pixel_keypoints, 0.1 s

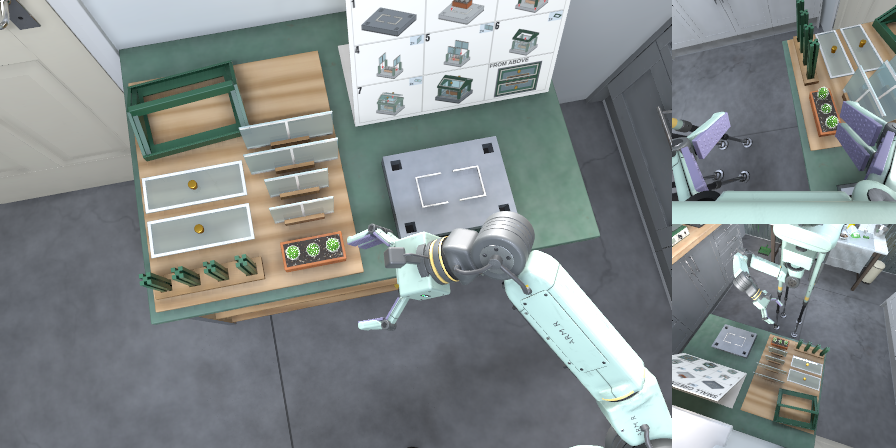R 36 94 828, -72 27 63, -5 -94 34, 120. Base. Camera 1035, 1 -22 -98

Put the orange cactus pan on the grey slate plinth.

R551529531498623530488498521
